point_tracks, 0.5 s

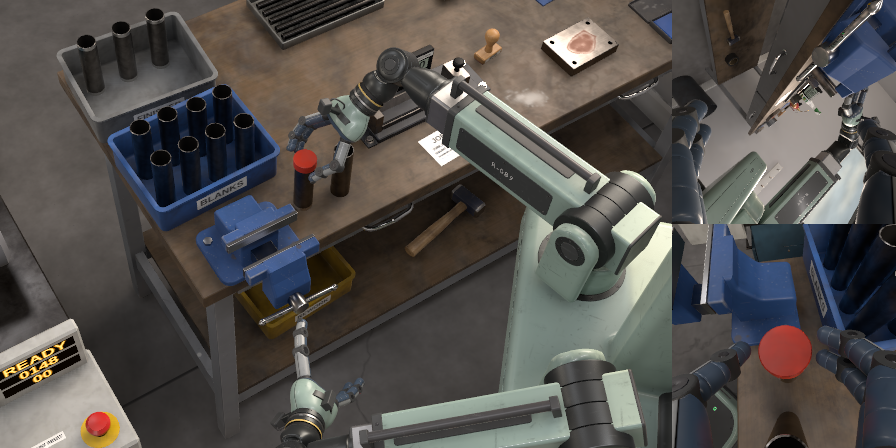R -55 -118 1832, -67 64 37, -46 -75 47, 58, tips 0 -38 146, 12 36 147, -12 36 147. L -14 225 1668, 21 -56 80, -58 -73 -36, 126, tips 0 75 145, 12 -74 147, -12 -74 147. Camera 2477, 6 -55 -83
0: (349.3, 114.6, 1.788)
1: (315.0, 174.6, 1.814)
2: (296.0, 144.2, 1.850)
3: (0.000, -0.038, 0.146)
4: (0.012, 0.036, 0.147)
5: (-0.012, 0.036, 0.147)
10: (310.3, 407.5, 1.571)
11: (301.0, 326.7, 1.642)
12: (352.0, 386.2, 1.693)
13: (0.000, 0.075, 0.145)
14: (0.012, -0.074, 0.147)
15: (-0.012, -0.074, 0.147)

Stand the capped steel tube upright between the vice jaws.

0: (349.2, 126.6, 1.819)
1: (313.7, 182.6, 1.848)
2: (298.5, 158.0, 1.878)
3: (0.000, -0.029, 0.144)
4: (0.012, 0.029, 0.146)
5: (-0.012, 0.029, 0.146)
10: (310.3, 407.4, 1.571)
11: (301.0, 326.7, 1.642)
12: (352.0, 386.2, 1.693)
